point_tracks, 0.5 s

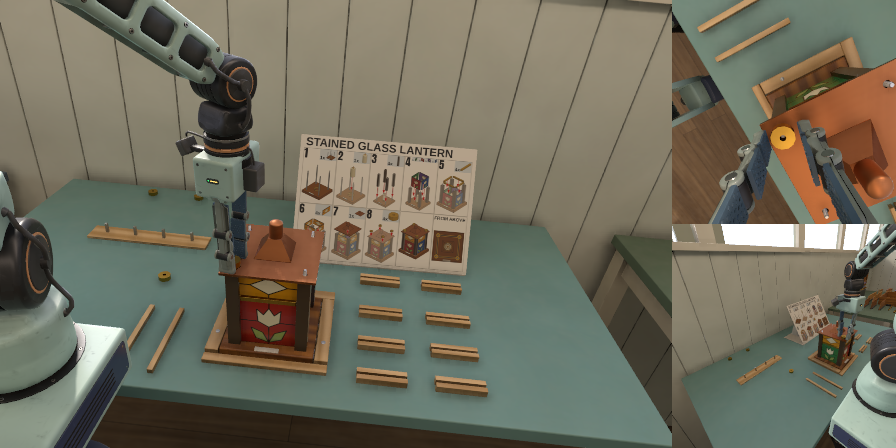R -167 48 760, -7 85 52, 26 -49 83, 33. Base. Camera 657, 8 -85 -51
0: (228.5, 186.5, 0.698)
1: (224.8, 261.4, 0.738)
2: (239.4, 243.7, 0.782)
base: (0.000, 0.000, 0.000)

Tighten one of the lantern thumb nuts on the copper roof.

0: (228.4, 186.5, 0.698)
1: (241.3, 260.0, 0.744)
2: (222.9, 245.1, 0.776)
